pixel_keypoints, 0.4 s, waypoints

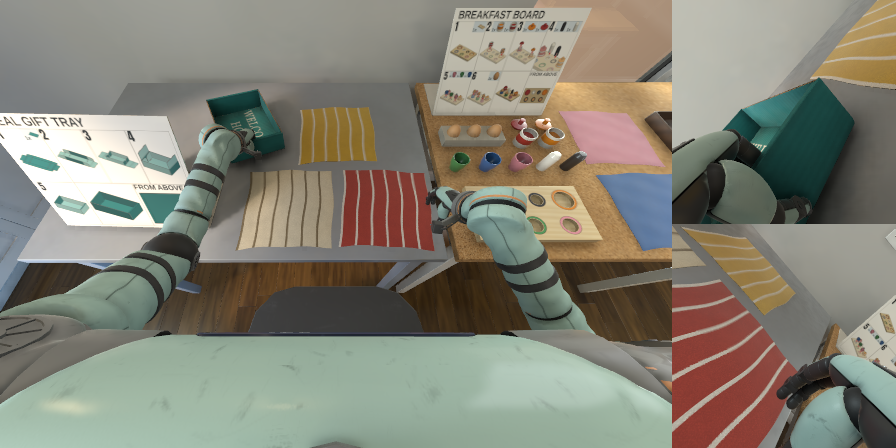R 247 -29 568, 0 43 90, -3 -90 43, 53, tips 13 7 105, 18 72 106, 4 72 105. L -268 -244 745, 0 27 96, -2 96 -27, 3, tips 17 -31 104, 13 -47 105, 3 -44 103. Base. Head 0 60. Camera 1403, 0 -43 -90

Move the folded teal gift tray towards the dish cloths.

R618440500599503497592461503t500500500i500500500m500500500 L405356516420395515420390511t499481492i503516493m500503499
